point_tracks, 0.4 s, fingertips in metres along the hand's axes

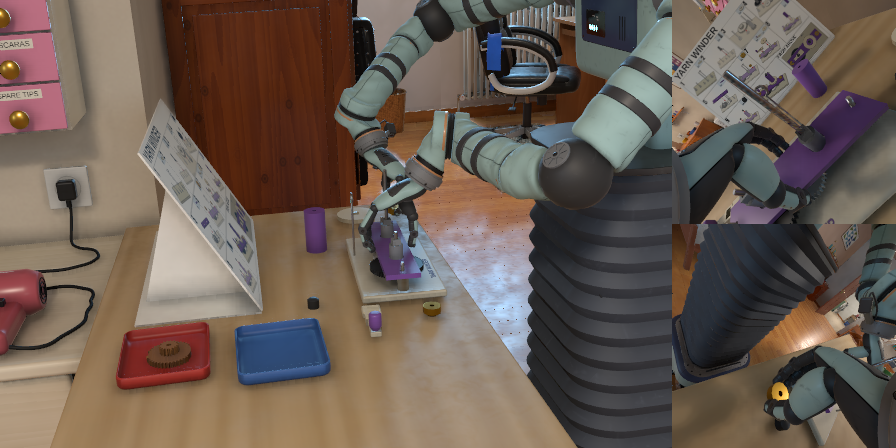R 113 -32 1518, 5 94 34, 54 26 -80, 18, tips 13 22 104, 20 52 105, 5 54 105. L 92 31 1325, 6 94 33, 99 -8 7, 54, tips 12 -7 104, 20 -73 105, 5 -73 105. Base. Camera 529, -6 -94 -34
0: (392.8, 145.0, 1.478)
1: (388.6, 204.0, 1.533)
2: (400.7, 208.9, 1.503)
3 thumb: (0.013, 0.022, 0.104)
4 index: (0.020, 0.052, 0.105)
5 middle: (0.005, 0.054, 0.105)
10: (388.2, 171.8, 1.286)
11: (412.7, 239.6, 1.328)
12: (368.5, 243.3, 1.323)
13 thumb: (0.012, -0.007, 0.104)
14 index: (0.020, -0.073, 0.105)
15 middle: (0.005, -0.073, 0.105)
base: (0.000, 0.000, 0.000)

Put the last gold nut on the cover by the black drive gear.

0: (388.9, 135.4, 1.444)
1: (386.3, 197.3, 1.493)
2: (395.6, 199.7, 1.476)
3 thumb: (0.014, 0.035, 0.101)
4 index: (0.019, 0.046, 0.103)
5 middle: (0.005, 0.047, 0.103)
10: (389.9, 143.9, 1.256)
11: (419.3, 214.0, 1.297)
12: (365.6, 218.1, 1.293)
13 thumb: (0.012, 0.001, 0.104)
14 index: (0.020, -0.079, 0.105)
15 middle: (0.006, -0.079, 0.104)
